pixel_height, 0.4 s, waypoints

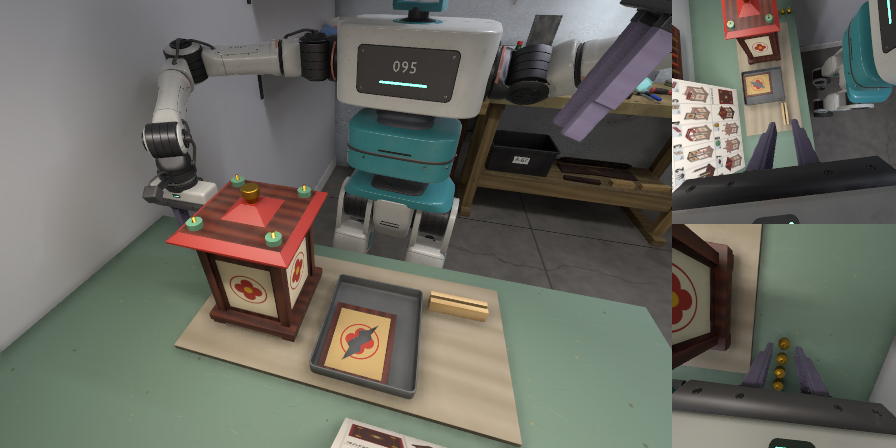R -309 494 542, 0 100 0, -97 0 26, 40. L 297 142 384, -30 95 8, 26 0 97, 28. Base. Camera 552, 0 62 78, 100 -1 0

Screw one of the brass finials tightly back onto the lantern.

R203245054499501501500 L571122409499500500500 B500500500
